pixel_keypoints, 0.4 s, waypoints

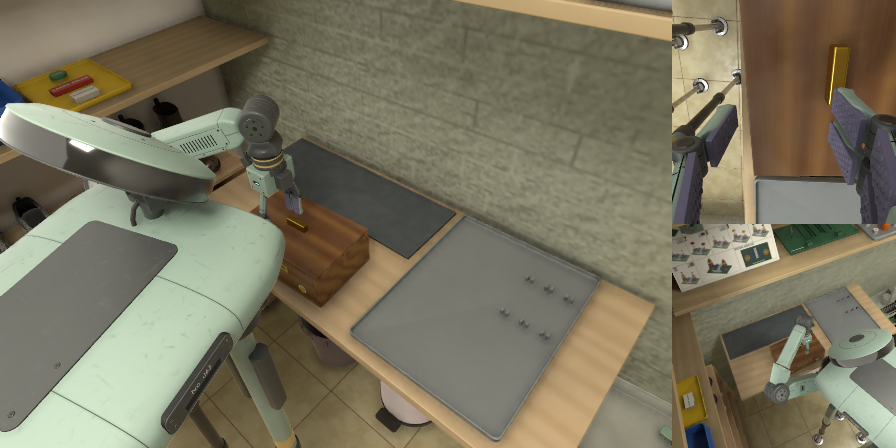R -123 -19 1010, 8 72 69, 64 -57 52, 70. Base. Camera 864, -8 -72 -69

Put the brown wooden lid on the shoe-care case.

done
